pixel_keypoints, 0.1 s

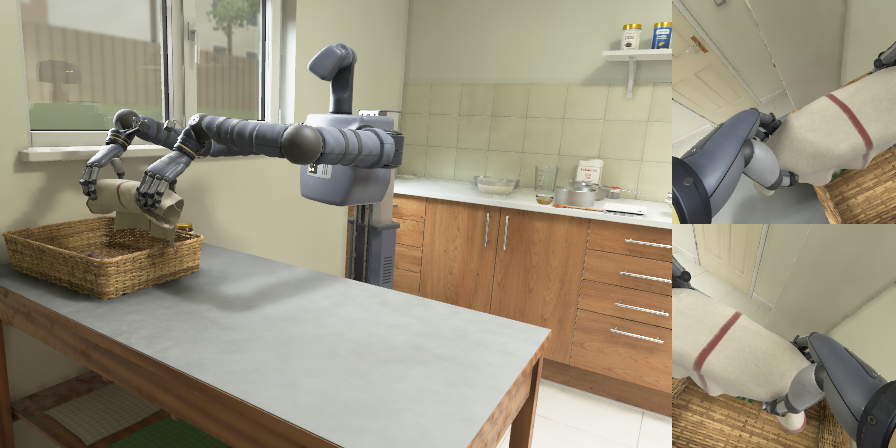R -624 -85 1404, 12 98 14, -55 18 -82, 77, tips 11 1 125, 20 96 124, 4 91 125, -12 87 121, -27 89 109. L -457 -58 1299, -23 90 36, 54 -19 82, 59, tips 11 -10 124, 20 -88 125, 4 -80 125, -12 -78 122, -27 -80 109. Base. Camera 463, 4 -98 -21

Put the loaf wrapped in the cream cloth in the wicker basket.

R263386508283447504256453513t504513501i501488501m501499500r500501500l500500500 L320395511325458506304464515t505491500i501507500m500500500r500499500l500499500 B500500500
